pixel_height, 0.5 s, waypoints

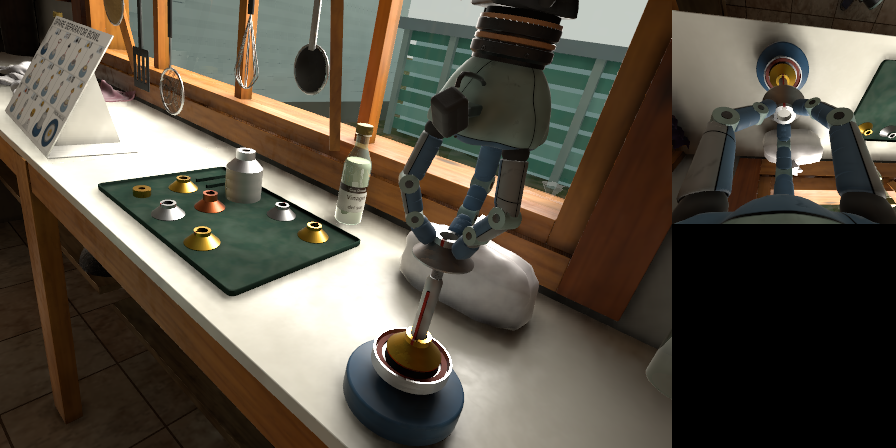R 130 149 344, -1 100 2, -39 -2 92, 23, tips 0 -19 147, 17 10 147, -17 9 146. Base. Camera 351, 7 41 91, 99 -16 0

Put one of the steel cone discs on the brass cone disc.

R445248185499500502485t500505498i496497498m505497497
